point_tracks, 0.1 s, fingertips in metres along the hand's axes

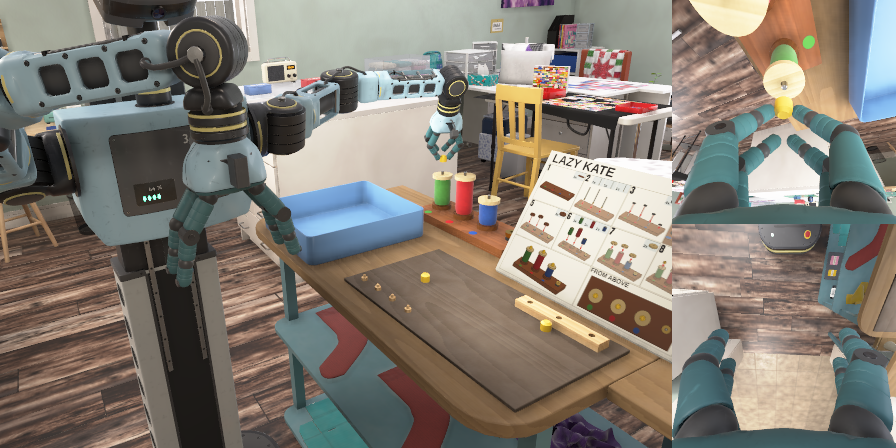R -116 33 614, 4 93 37, 85 -23 48, 112, tips 19 -66 131, 19 66 131, -19 66 131, -19 -66 131. L 302 -207 1531, 2 72 70, -100 7 -5, 16, tips 18 15 131, 19 -17 131, -19 -11 129, -19 11 129. Base. Camera 1408, -5 -93 -37
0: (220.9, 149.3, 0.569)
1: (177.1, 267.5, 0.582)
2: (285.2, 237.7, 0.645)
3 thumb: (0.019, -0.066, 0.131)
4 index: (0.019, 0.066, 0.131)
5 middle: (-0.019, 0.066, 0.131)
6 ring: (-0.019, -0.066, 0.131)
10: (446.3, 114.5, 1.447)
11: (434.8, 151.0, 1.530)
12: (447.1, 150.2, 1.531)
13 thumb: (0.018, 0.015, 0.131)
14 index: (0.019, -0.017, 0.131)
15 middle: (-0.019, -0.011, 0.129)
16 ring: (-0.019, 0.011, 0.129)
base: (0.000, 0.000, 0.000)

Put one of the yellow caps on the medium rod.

0: (220.4, 149.2, 0.569)
1: (176.8, 267.5, 0.582)
2: (285.0, 237.5, 0.645)
10: (446.3, 118.9, 1.451)
11: (437.3, 154.8, 1.534)
12: (444.5, 154.4, 1.535)
13 thumb: (0.018, 0.011, 0.130)
14 index: (0.019, -0.010, 0.129)
16 ring: (-0.019, 0.012, 0.129)
